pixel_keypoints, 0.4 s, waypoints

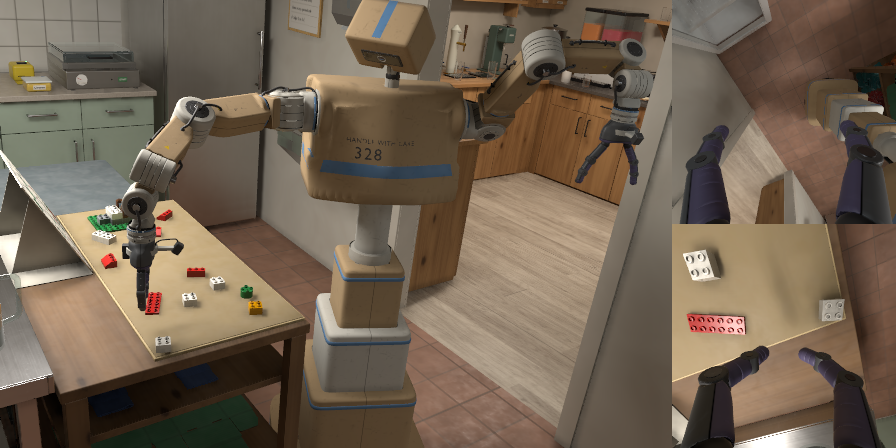R -427 166 1421, -9 92 39, 18 40 -90, 34, tips 0 -26 146, 0 25 147. L 675 -113 1594, -9 92 39, -98 -2 -19, 126, tips 0 75 146, 0 -74 147. Base. Camera 831, 9 -92 -38

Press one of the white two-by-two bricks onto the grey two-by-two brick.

R307536501309599503307619498t500500500i500500500 L781361501742430501794431501 B531513548
